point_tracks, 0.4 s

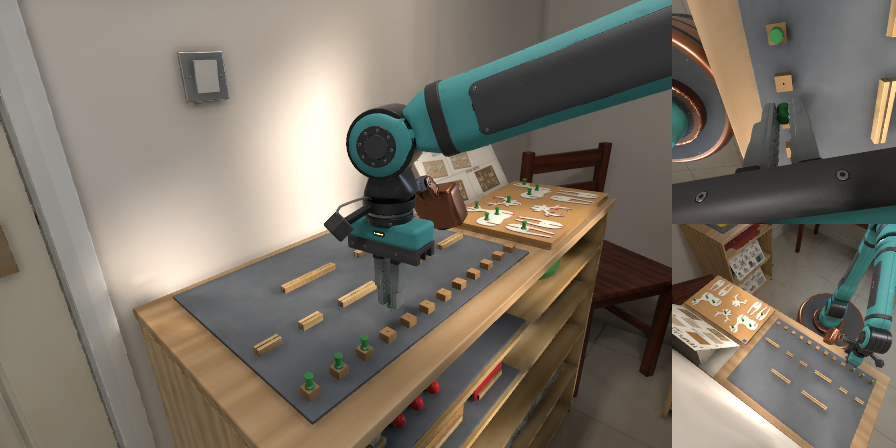R 79 105 561, 7 93 35, -75 -18 64, 11. Base. Camera 377, -6 -93 -35
0: (388.1, 217.6, 0.519)
1: (398.9, 298.8, 0.551)
2: (381.0, 292.4, 0.571)
base: (0.000, 0.000, 0.000)

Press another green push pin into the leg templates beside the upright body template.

0: (435.6, 193.5, 0.582)
1: (439.5, 266.8, 0.618)
2: (428.2, 263.6, 0.631)
